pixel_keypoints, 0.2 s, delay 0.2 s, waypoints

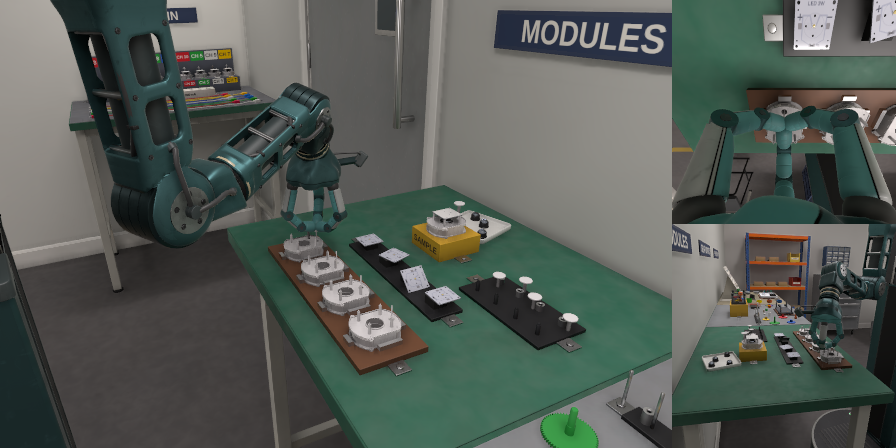R -35 11 889, 3 90 43, -9 43 -90, 0, tips 0 -7 136, 8 4 136, -7 4 136. Base. Camera 429, -2 -91 -42

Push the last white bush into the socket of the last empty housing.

R476428509479518506478525506t500502500i497499500m502499500 B500500500
